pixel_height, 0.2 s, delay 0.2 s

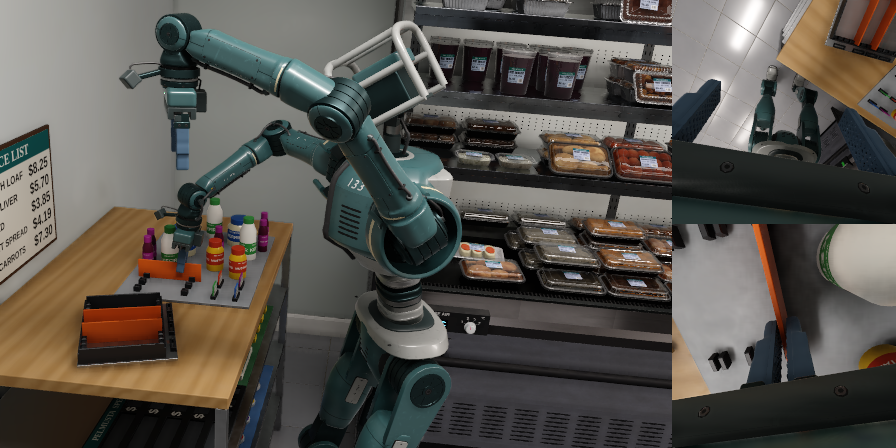R -367 802 1735, -15 99 0, 5 0 100, 7. L -254 330 1191, 0 100 0, -28 0 96, 110. Base. Camera 850, 3 35 94, 100 -7 0

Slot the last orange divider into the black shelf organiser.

R180264055500501500493 L179153520 B500500500
